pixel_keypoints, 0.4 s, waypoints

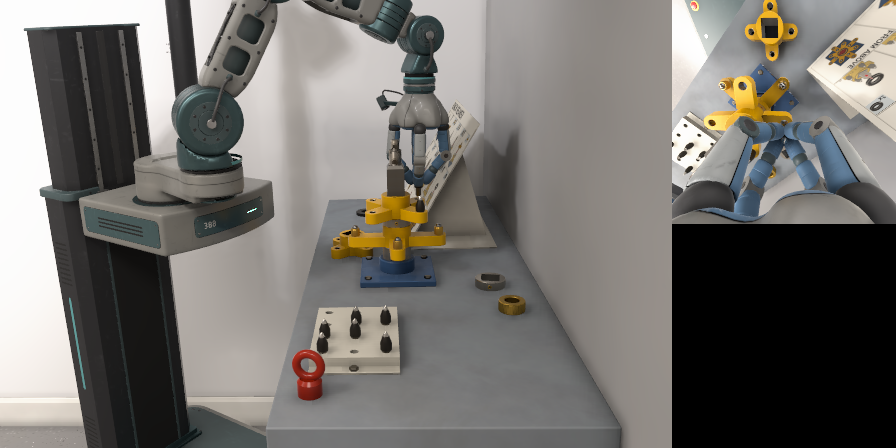R 158 -92 1317, 2 96 27, 100 0 -7, 7, tips 0 -12 156, 13 0 157, 0 14 156, -13 0 157. Base. Camera 482, -4 -96 -29

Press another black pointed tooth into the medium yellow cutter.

R581336500575428500586428501t500518489i470501479m500472481r530500479 B500500500
